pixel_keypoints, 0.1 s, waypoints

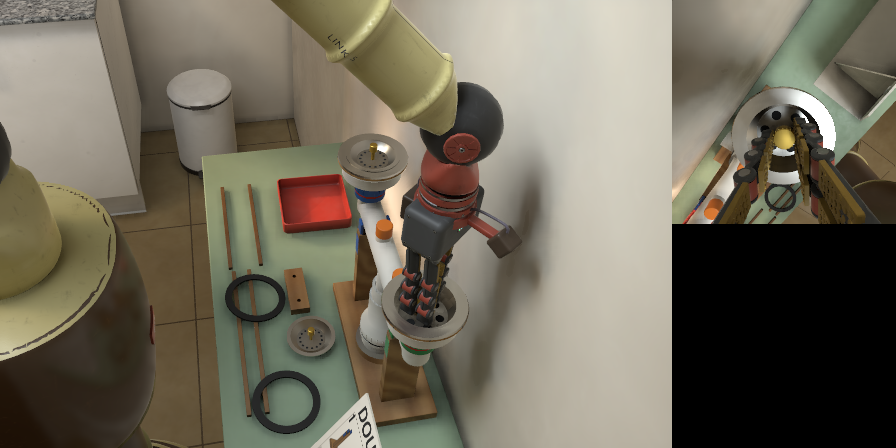R 116 96 862, -3 70 71, -64 53 -55, 22. Camera 1011, 2 -70 -71

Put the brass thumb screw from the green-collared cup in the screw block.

R606476463599568464584592469
